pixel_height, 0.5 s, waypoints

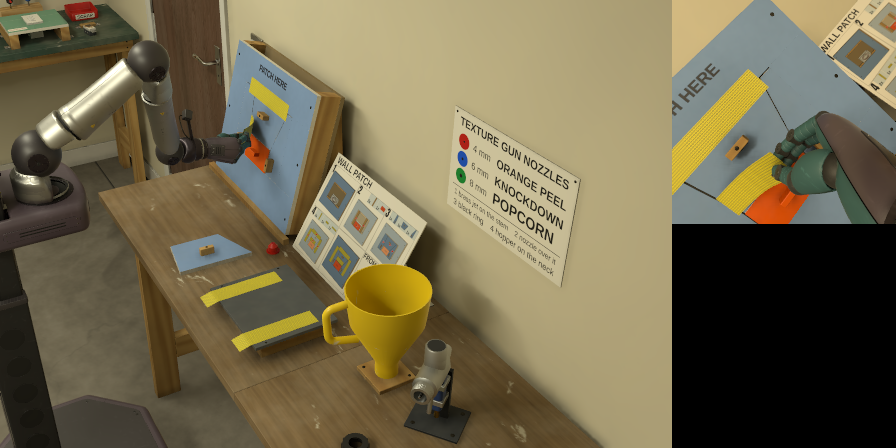R -263 1086 2215, 39 18 90, 92 3 -40, 0, tips 16 41 124, 24 54 125, 7 51 126, -10 43 56, -22 42 51. Base. Camera 1334, 0 53 85, 100 -1 0

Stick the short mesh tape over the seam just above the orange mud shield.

R243135248497500502501t501509497i499497499m499493496r500500501l501500500
